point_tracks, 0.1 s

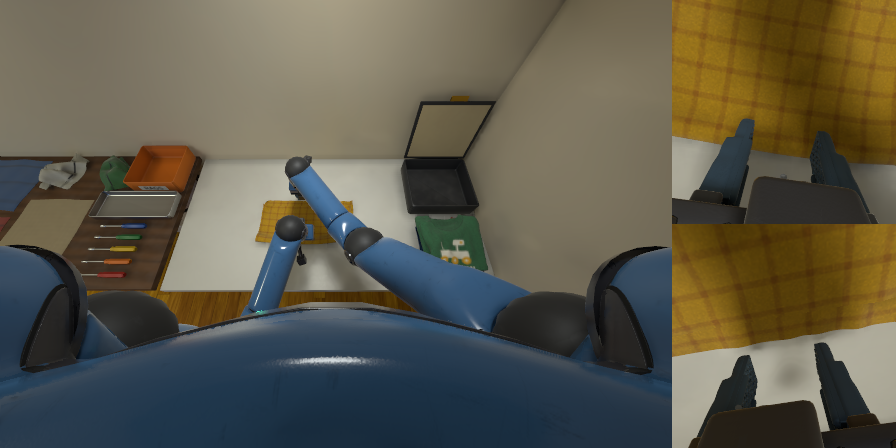R -116 -112 893, 0 24 97, -100 0 0, 51. L -117 37 811, 1 10 99, 100 1 -1, 50. Base. Head 0 63. Camera 796, 0 -46 -89
0: (301.7, 182.5, 0.776)
1: (314.9, 195.0, 0.893)
2: (297.1, 194.9, 0.893)
10: (296.8, 231.0, 0.692)
11: (312.4, 233.4, 0.811)
12: (293.1, 233.2, 0.811)
base: (0.000, 0.000, 0.000)
head: (0.003, 1.098)

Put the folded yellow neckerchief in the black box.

0: (302.4, 184.7, 0.787)
1: (315.3, 196.7, 0.904)
2: (297.7, 196.6, 0.904)
10: (297.9, 232.4, 0.705)
11: (313.0, 234.5, 0.824)
12: (294.1, 234.4, 0.825)
